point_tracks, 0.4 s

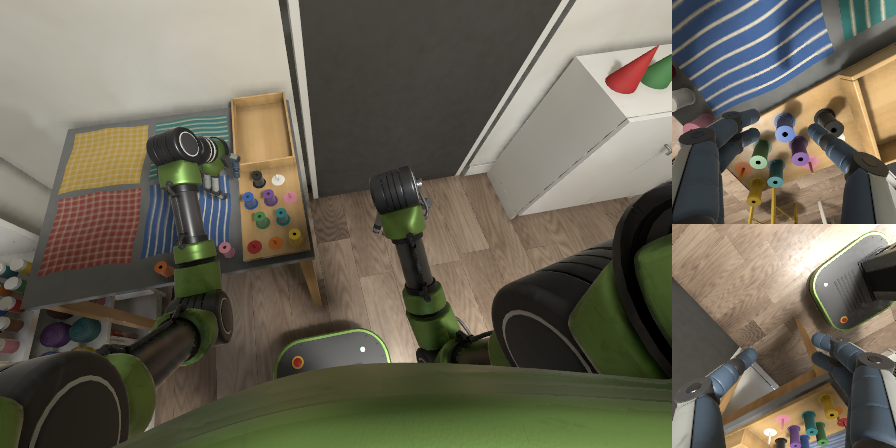R 127 -21 761, 0 44 90, -33 85 -41, 60, tips 0 -39 145, 12 38 146, -12 38 146. L -296 -113 831, 0 43 90, 40 -83 40, 52, tips 0 35 146, 12 -34 147, -12 -34 146. Base. Camera 808, 0 -44 -90
0: (393.1, 189.3, 0.653)
1: (389.0, 202.0, 0.777)
2: (380.8, 228.3, 0.744)
3: (0.000, -0.039, 0.145)
4: (0.012, 0.038, 0.146)
5: (-0.012, 0.038, 0.146)
10: (212.5, 154.8, 0.723)
11: (235.4, 172.6, 0.846)
12: (221.4, 192.7, 0.817)
13: (0.000, 0.035, 0.146)
14: (0.012, -0.034, 0.147)
15: (-0.012, -0.034, 0.146)
base: (0.000, 0.000, 0.000)

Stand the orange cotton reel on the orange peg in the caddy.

0: (393.2, 189.2, 0.653)
1: (389.1, 201.8, 0.778)
2: (380.9, 228.3, 0.744)
3: (0.000, -0.040, 0.145)
4: (0.012, 0.039, 0.146)
5: (-0.012, 0.039, 0.146)
10: (176.9, 185.6, 0.686)
11: (204.8, 199.1, 0.810)
12: (191.2, 222.1, 0.779)
14: (0.012, -0.035, 0.147)
